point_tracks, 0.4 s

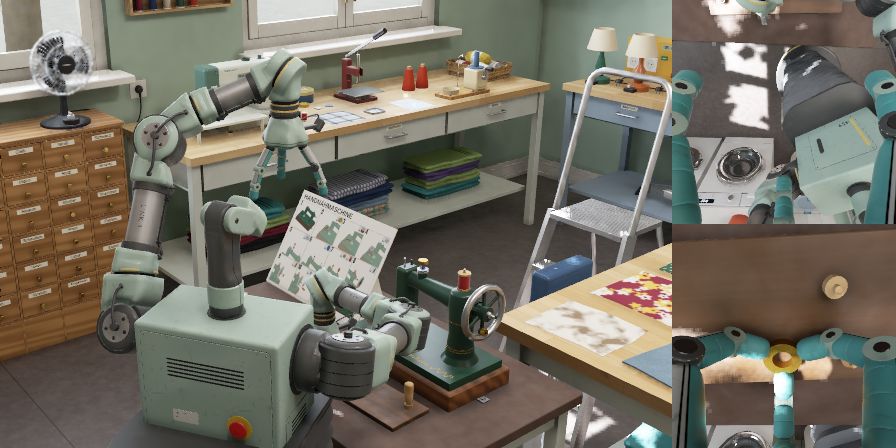R -31 370 2186, 0 93 36, 14 36 -92, 26, tips 0 -22 132, 18 10 132, -18 10 132. L -104 -80 1851, 0 93 36, 94 12 -31, 142, tips 0 82 147, 71 -41 147, -71 -41 147. Base. Camera 1150, 0 -93 -36
0: (322.2, 330.3, 2.143)
1: (321.4, 368.9, 2.207)
2: (323.8, 378.6, 2.165)
3: (0.000, -0.022, 0.132)
4: (0.018, 0.010, 0.132)
5: (-0.018, 0.010, 0.132)
10: (284.0, 128.7, 1.808)
11: (321.6, 188.9, 1.826)
12: (249.6, 180.5, 1.877)
13: (0.000, 0.082, 0.147)
14: (0.071, -0.041, 0.147)
15: (-0.071, -0.041, 0.147)
base: (0.000, 0.000, 0.000)

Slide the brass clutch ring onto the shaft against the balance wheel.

0: (325.9, 320.9, 2.123)
1: (324.5, 360.9, 2.183)
2: (326.2, 367.7, 2.154)
3: (0.000, -0.019, 0.131)
4: (0.014, 0.007, 0.130)
5: (-0.014, 0.008, 0.130)
10: (283.9, 128.6, 1.808)
11: (321.6, 188.9, 1.826)
12: (249.6, 180.5, 1.877)
